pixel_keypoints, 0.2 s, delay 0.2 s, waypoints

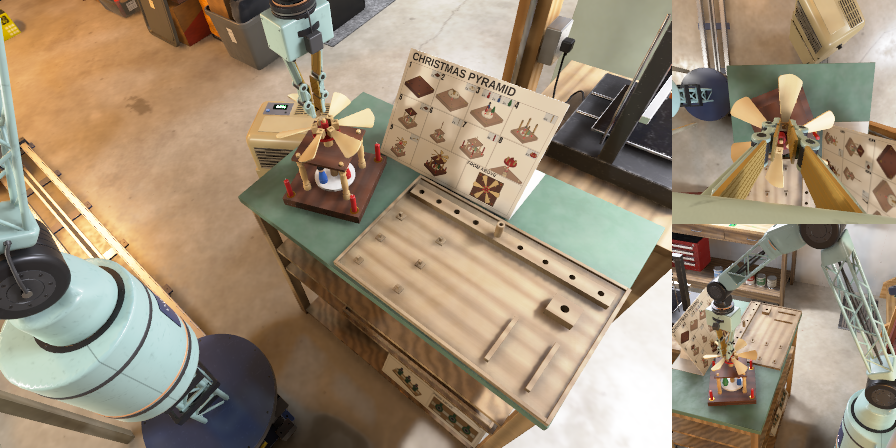R -53 -290 1001, 12 56 82, 78 -57 27, 15. Base. Camera 903, -13 -57 -81

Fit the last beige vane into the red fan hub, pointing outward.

R471259499475327500483320498 B500500500
